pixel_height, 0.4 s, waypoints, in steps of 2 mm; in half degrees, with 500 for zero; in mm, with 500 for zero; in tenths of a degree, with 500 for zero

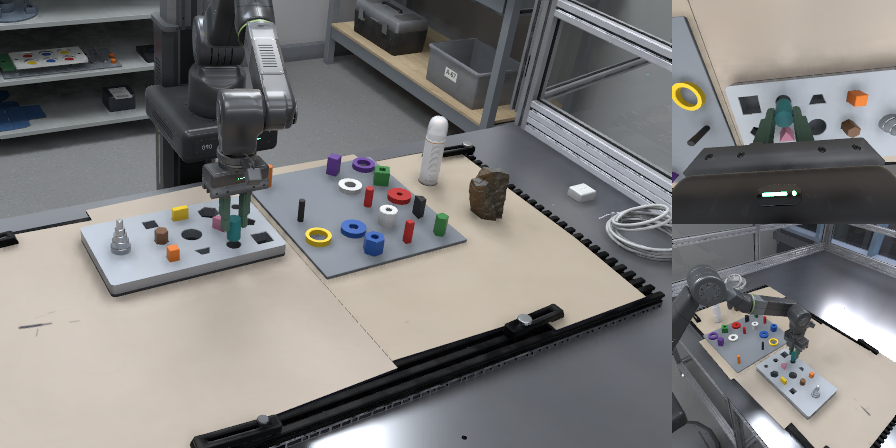R -104 821 1257, 0 100 0, -87 0 -50, 24. Base. Camera 1732, 6 54 84, 99 -10 0

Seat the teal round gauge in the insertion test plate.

R234223453500500500476 B500500500
